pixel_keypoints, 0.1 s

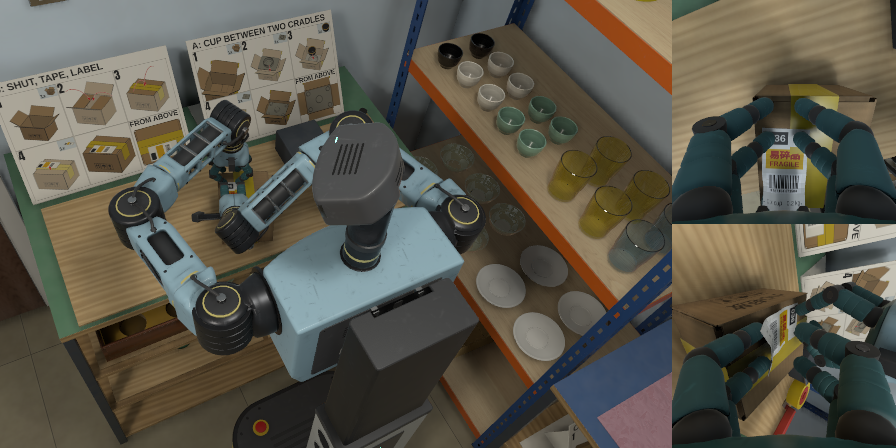R -242 -56 1422, -20 -33 92, 1 -94 -33, 26, tips 18 -24 130, 19 18 130, -19 17 130, -19 -22 130. L -258 -122 1486, -15 45 88, 98 -6 20, 18, tips 18 17 131, 19 -17 131, -19 -17 131, -19 17 131. Base. Camera 1278, 12 -58 -80

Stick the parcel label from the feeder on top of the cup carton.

R399486498397474498396450499t500500500i500501501m500500500r500500500 L394386502400425502389426503t500499500i500500500m500499500r500499500 B500500500
